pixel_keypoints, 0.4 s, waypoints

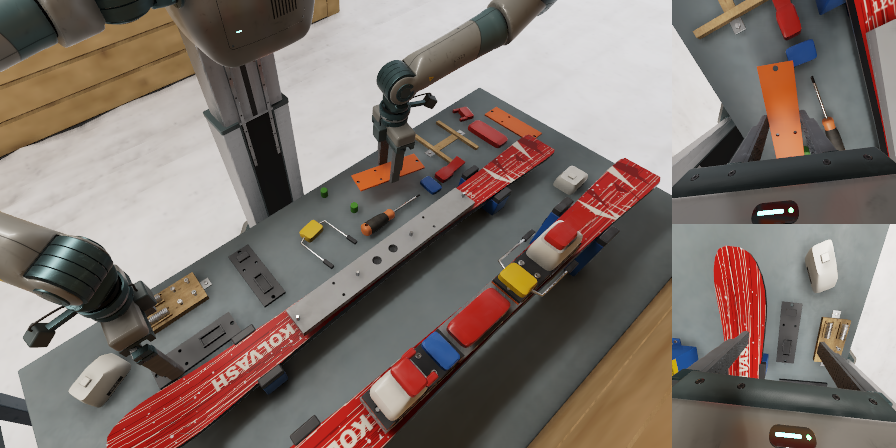R -315 208 673, 5 58 81, -59 -64 49, 128. L 139 -146 994, 4 58 82, 39 74 -55, 57. Base. Camera 801, -4 -58 -81

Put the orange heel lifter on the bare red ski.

R292632500 L583393344586462363566437357 B500500500
